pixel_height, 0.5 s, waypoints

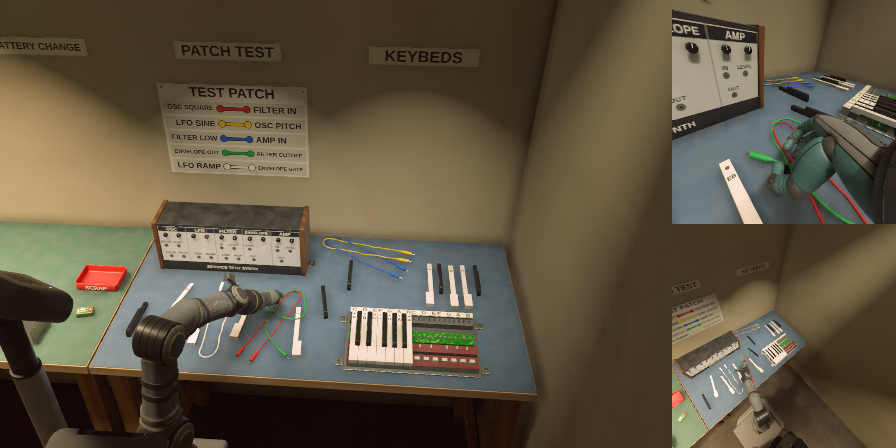R -202 1213 1317, -19 79 58, 95 0 31, 10, tips 14 23 90, 15 56 92, 6 37 62. Base. Camera 1244, 0 58 81, 100 0 0

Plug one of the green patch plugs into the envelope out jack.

R266298016500507500494t501506498i501494498m500500499
